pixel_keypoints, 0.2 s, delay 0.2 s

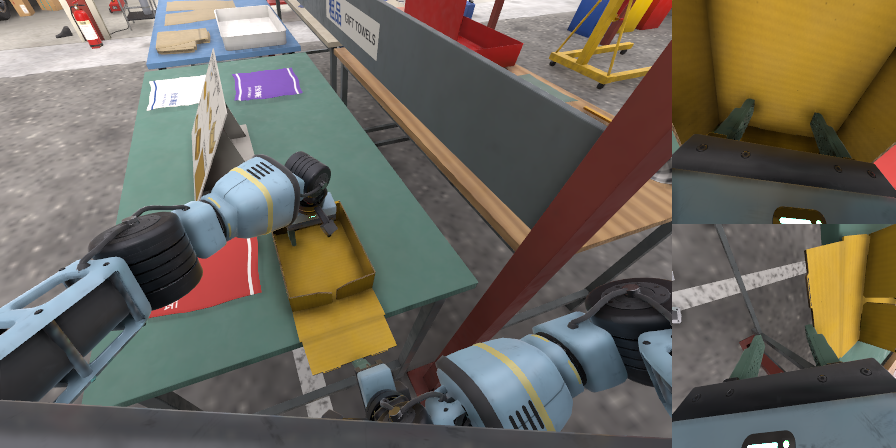R 51 289 555, -18 14 97, -26 -96 9, 58. L -62 30 752, -3 60 80, -95 24 -22, 79. Base. Camera 1396, 0 -67 -74

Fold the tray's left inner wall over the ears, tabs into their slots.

R549753454531747463519676464 L472476514454530511494514514 B500500500
